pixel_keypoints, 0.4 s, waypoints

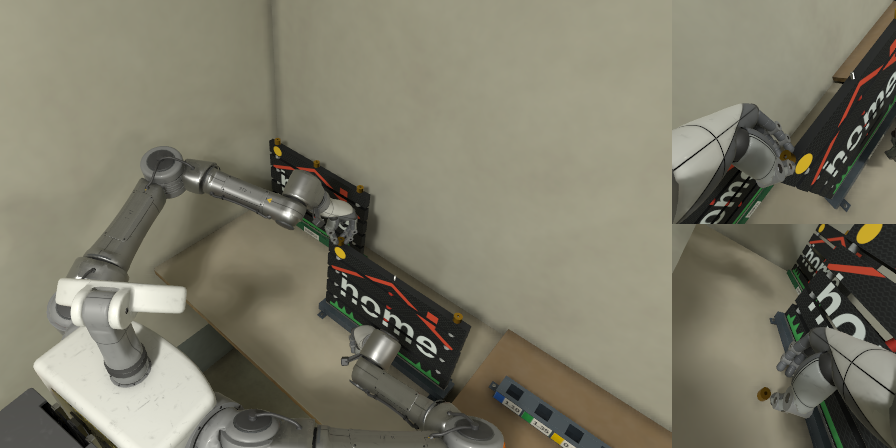R 64 374 1361, -4 73 68, -18 -67 72, 34, tips 14 26 134, 25 76 135, 7 75 135, -11 43 71. L 13 42 1345, -4 73 68, -89 27 -35, 10, tips 16 -37 133, 26 -64 135, 4 -62 135, -11 -46 60. Base. Camera 1270, 4 -73 -68

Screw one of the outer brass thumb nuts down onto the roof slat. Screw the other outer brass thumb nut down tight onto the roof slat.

R525659500523706502519686498t500500500r500500500 L506473500498524498510519500t500501500i501499500m500498500r500501501 B500500500
